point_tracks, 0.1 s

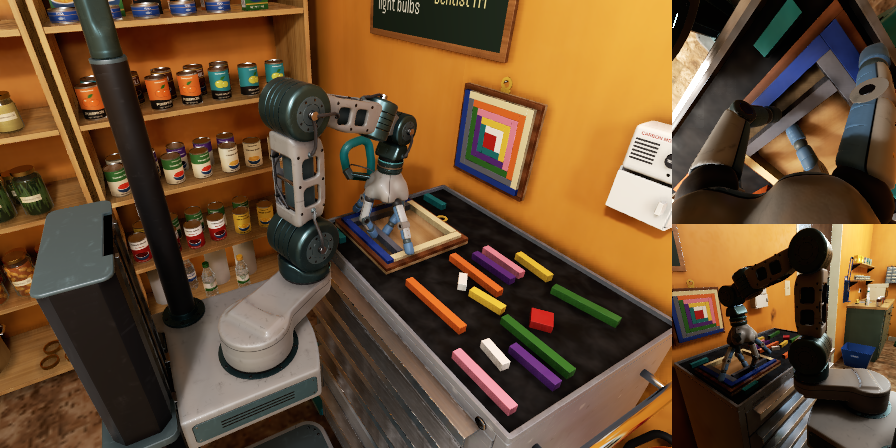R 111 16 1041, -8 88 46, 87 -16 46, 16, tips 0 -18 157, 115 0 145, 0 17 158, -115 0 145. Base. Camera 1567, -2 -84 -54
0: (385.9, 185.0, 0.986)
1: (373.3, 230.6, 1.033)
2: (385.1, 228.2, 1.049)
3: (0.000, -0.018, 0.157)
4: (0.115, 0.000, 0.145)
5: (0.000, 0.017, 0.158)
6: (-0.115, 0.000, 0.145)
base: (0.000, 0.000, 0.000)

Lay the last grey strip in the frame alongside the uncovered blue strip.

0: (386.0, 182.4, 0.980)
1: (371.8, 228.4, 1.026)
2: (386.3, 225.4, 1.047)
3: (0.000, -0.023, 0.157)
4: (0.115, 0.000, 0.146)
5: (0.000, 0.022, 0.157)
